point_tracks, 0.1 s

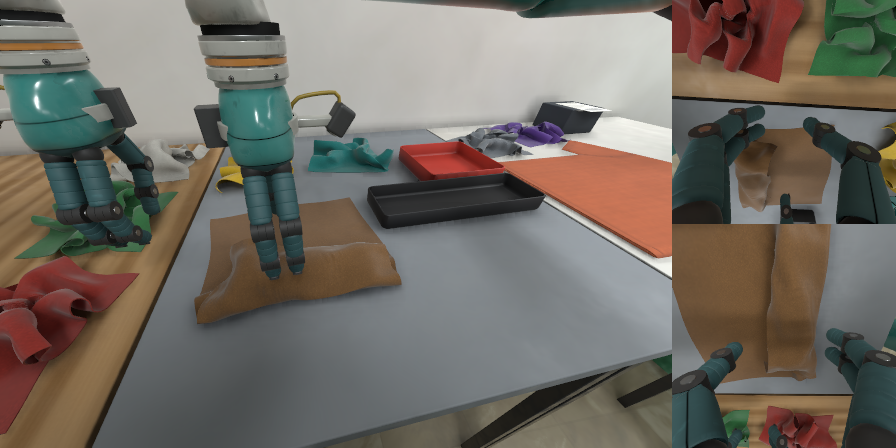R -65 6 277, 0 79 61, 26 59 -77, 93, tips 0 -56 146, 12 54 147, -12 55 147. L -231 -7 282, 0 79 61, -21 -60 78, 42, tips 0 30 145, 12 -29 147, -12 -29 147. Base. Head -12 38. Camera 247, 0 -79 -61
0: (257.7, 118.2, 0.204)
1: (275.0, 202.6, 0.320)
2: (283.2, 263.4, 0.234)
3: (0.000, -0.056, 0.146)
4: (0.012, 0.054, 0.147)
5: (-0.012, 0.055, 0.147)
10: (69.0, 104.9, 0.208)
11: (148.7, 202.7, 0.306)
12: (125.9, 233.4, 0.258)
13: (0.000, 0.030, 0.145)
14: (0.012, -0.029, 0.147)
15: (-0.012, -0.029, 0.147)
base: (0.000, 0.000, 0.000)
head: (-0.211, 0.661)

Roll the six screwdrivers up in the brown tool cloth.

0: (276.5, 110.4, 0.207)
1: (287.1, 196.9, 0.323)
2: (299.1, 255.0, 0.237)
3: (0.000, -0.055, 0.146)
5: (-0.012, 0.054, 0.147)
10: (69.0, 104.0, 0.205)
11: (149.7, 203.2, 0.302)
12: (126.6, 234.5, 0.254)
